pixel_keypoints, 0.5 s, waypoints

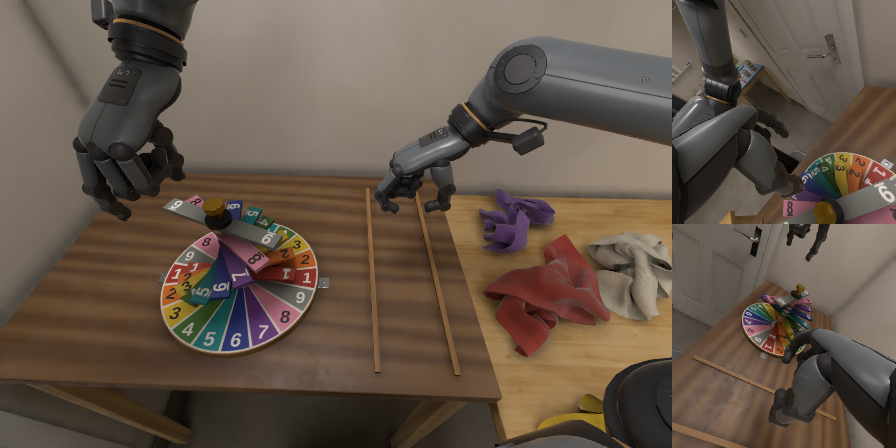R 122 -23 483, 1 78 62, -99 -8 12, 24, tips 17 19 107, 26 74 109, 6 44 75, -13 41 66. L -220 -41 355, -1 69 73, 32 -69 65, 41, tips 17 -7 124, 27 -85 125, 6 -44 75, -13 -40 67. Base. Camera 525, 0 -69 -72

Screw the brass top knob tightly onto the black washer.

done
